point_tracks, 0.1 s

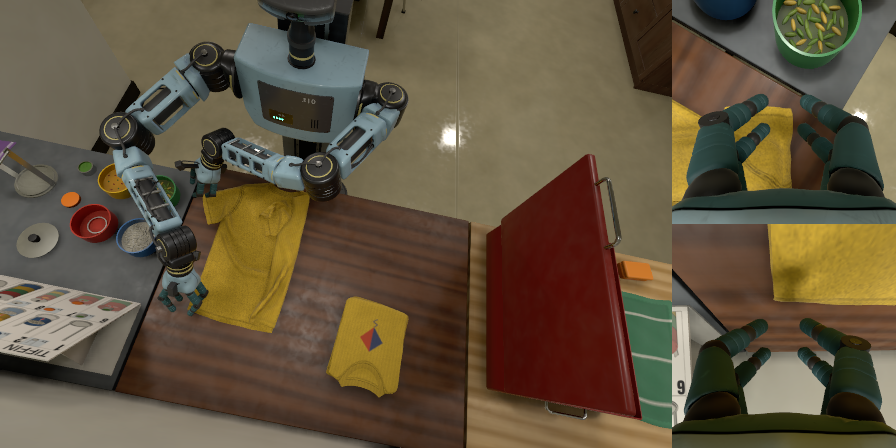R -411 219 872, -19 80 58, 98 22 2, 32, tips 18 -24 131, 19 24 131, -19 24 131, -19 -24 131. L -427 -114 1008, -53 45 71, -32 -89 33, 32, tips 19 24 131, 19 -24 131, -19 -24 131, -19 24 131. Base. Camera 1783, 10 -38 -92
0: (179.9, 272.3, 0.803)
1: (174.6, 301.4, 0.871)
2: (193.4, 305.5, 0.872)
3: (0.018, -0.024, 0.131)
4: (0.019, 0.024, 0.131)
5: (-0.019, 0.024, 0.131)
6: (-0.019, -0.024, 0.131)
10: (208.9, 164.6, 0.923)
11: (197.9, 179.9, 1.017)
12: (200.9, 194.0, 1.000)
13: (0.019, 0.024, 0.131)
14: (0.019, -0.024, 0.131)
15: (-0.019, -0.024, 0.131)
16: (-0.019, 0.024, 0.131)
base: (0.000, 0.000, 0.000)

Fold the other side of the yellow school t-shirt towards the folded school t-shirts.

0: (181.0, 272.6, 0.808)
1: (175.7, 301.5, 0.877)
2: (194.4, 305.6, 0.878)
3: (0.018, -0.024, 0.130)
10: (209.2, 165.5, 0.928)
11: (198.3, 180.7, 1.022)
12: (201.3, 194.6, 1.005)
14: (0.019, -0.023, 0.131)
